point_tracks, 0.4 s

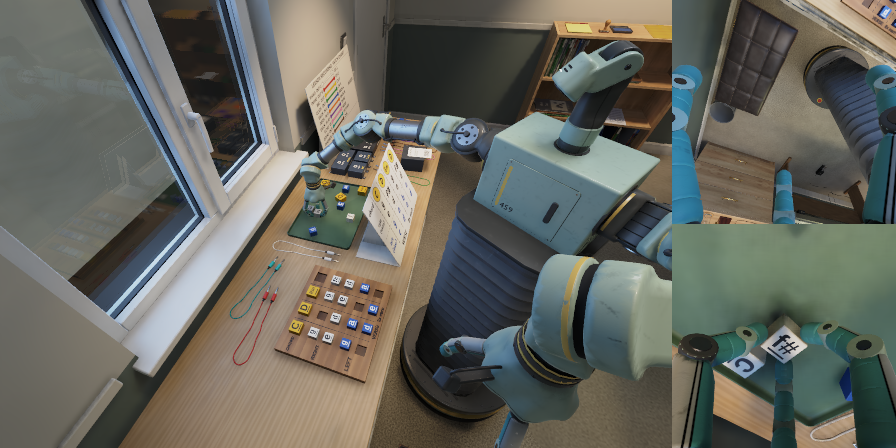R -83 -55 1417, 6 68 73, -5 73 -68, 34, tips 0 -25 147, 22 13 147, -22 13 147. L 209 227 413, 6 68 73, -59 -57 58, 142, tips 0 82 147, 71 -41 147, -71 -41 147. Base. Camera 1820, -6 -68 -73
0: (313.3, 190.1, 1.329)
1: (316.7, 206.4, 1.435)
2: (315.7, 214.9, 1.398)
3: (0.000, -0.025, 0.147)
4: (0.022, 0.013, 0.147)
5: (-0.022, 0.013, 0.147)
10: (533.0, 365.5, 0.326)
11: (447.1, 348.9, 0.460)
12: (558.8, 461.3, 0.366)
13: (0.000, 0.082, 0.147)
14: (0.071, -0.041, 0.147)
15: (-0.071, -0.041, 0.147)
base: (0.000, 0.000, 0.000)

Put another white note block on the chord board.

0: (312.3, 186.6, 1.274)
1: (315.1, 205.2, 1.374)
2: (315.9, 211.2, 1.349)
3: (0.000, -0.019, 0.145)
4: (0.014, 0.009, 0.144)
5: (-0.013, 0.007, 0.144)
10: (532.9, 365.4, 0.326)
11: (446.9, 348.7, 0.460)
12: (558.5, 461.2, 0.366)
